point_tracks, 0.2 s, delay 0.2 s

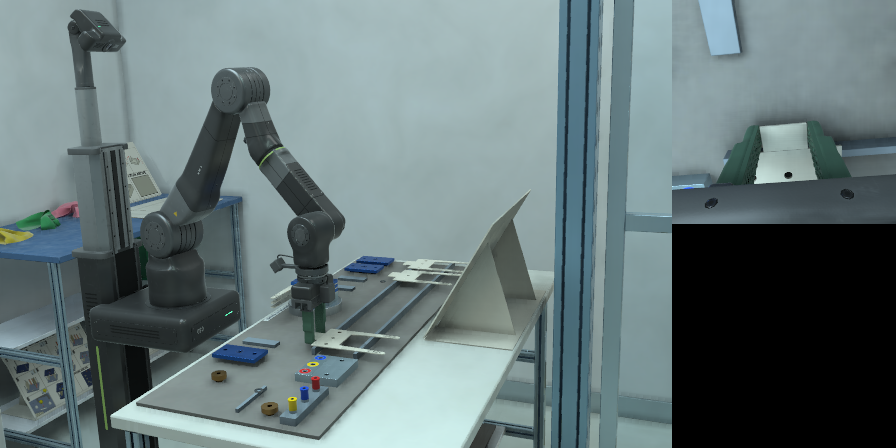R -45 235 1563, 4 98 21, 42 -21 88, 41. Base. Camera 585, -4 -98 -21
0: (311.5, 278.9, 1.538)
1: (307.7, 337.9, 1.536)
2: (320.4, 328.1, 1.590)
base: (0.000, 0.000, 0.000)

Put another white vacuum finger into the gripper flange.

0: (311.3, 275.6, 1.539)
1: (308.7, 333.6, 1.542)
2: (319.2, 325.9, 1.585)
